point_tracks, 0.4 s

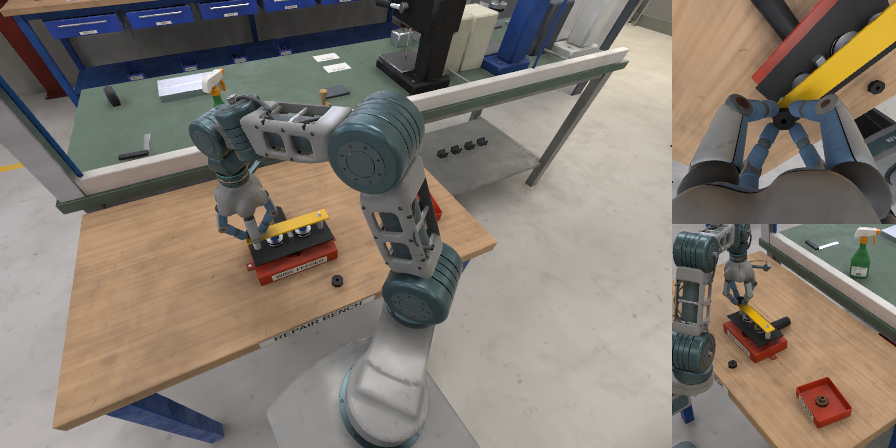R -197 14 705, 0 65 76, 43 69 -59, 27, tips 0 -23 158, 23 0 158, 0 23 158, -24 0 158. Base. Camera 688, 0 -65 -76
0: (238.6, 191.8, 0.613)
1: (248.5, 222.2, 0.718)
2: (253.9, 236.1, 0.691)
3: (0.000, -0.023, 0.158)
4: (0.023, 0.000, 0.158)
5: (0.000, 0.023, 0.158)
6: (-0.024, 0.000, 0.158)
base: (0.000, 0.000, 0.000)

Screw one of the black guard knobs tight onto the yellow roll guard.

0: (238.5, 192.3, 0.613)
1: (251.0, 224.7, 0.714)
2: (251.4, 233.6, 0.696)
3: (0.000, 0.007, 0.138)
4: (-0.022, 0.000, 0.123)
5: (0.000, -0.022, 0.124)
6: (0.022, 0.000, 0.123)
